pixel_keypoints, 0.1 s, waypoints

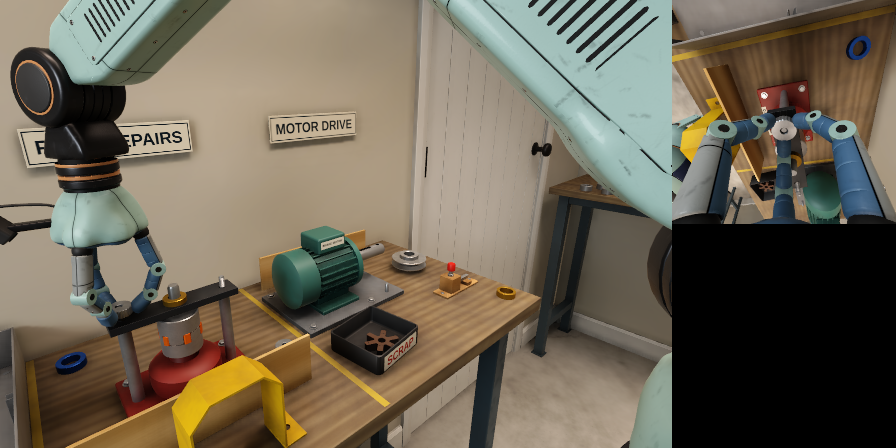R -266 101 472, 1 95 31, 2 -31 95, 24, tips 0 -20 146, 17 10 146, -17 10 145. Base. Camera 390, -2 -95 -31

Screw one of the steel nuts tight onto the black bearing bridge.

R264480501271626525296613480t500517491i479488487m520488488 B500501500
